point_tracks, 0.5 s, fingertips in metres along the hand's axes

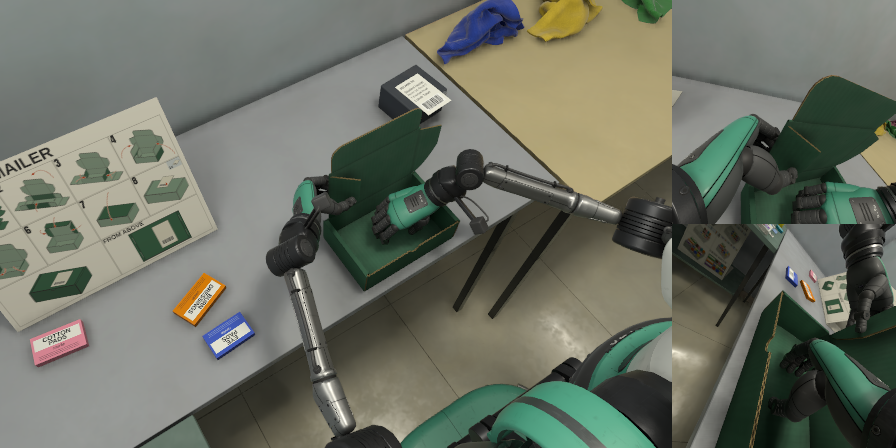R 133 22 1116, -10 42 90, -94 26 -22, 47, tips 15 16 124, 21 77 125, 4 77 125, -12 78 121, -28 80 109. L 13 -61 1023, 71 -14 69, 56 72 -42, 19, tips 15 -23 124, 21 -56 125, 4 -58 125, -12 -56 121, -27 -57 109. Base. Camera 1777, 2 -52 -85
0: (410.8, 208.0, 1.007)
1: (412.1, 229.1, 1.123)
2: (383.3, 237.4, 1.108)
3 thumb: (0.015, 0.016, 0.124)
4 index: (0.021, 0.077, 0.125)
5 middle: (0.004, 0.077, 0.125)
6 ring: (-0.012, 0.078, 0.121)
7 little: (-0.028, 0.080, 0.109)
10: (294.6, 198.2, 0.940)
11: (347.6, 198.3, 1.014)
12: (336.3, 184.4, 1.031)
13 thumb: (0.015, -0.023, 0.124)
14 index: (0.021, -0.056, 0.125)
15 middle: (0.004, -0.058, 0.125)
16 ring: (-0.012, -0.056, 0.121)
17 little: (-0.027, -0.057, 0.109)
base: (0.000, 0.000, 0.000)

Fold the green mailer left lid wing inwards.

0: (410.6, 211.5, 1.023)
1: (407.7, 233.9, 1.137)
2: (385.8, 240.1, 1.124)
3 thumb: (0.016, 0.024, 0.124)
6 ring: (-0.012, 0.079, 0.121)
7 little: (-0.027, 0.081, 0.109)
10: (293.6, 196.3, 0.945)
11: (343.6, 193.1, 1.023)
12: (337.8, 186.0, 1.032)
13 thumb: (0.015, -0.037, 0.121)
14 index: (0.020, -0.047, 0.123)
15 middle: (0.004, -0.053, 0.124)
16 ring: (-0.012, -0.052, 0.121)
17 little: (-0.027, -0.051, 0.109)
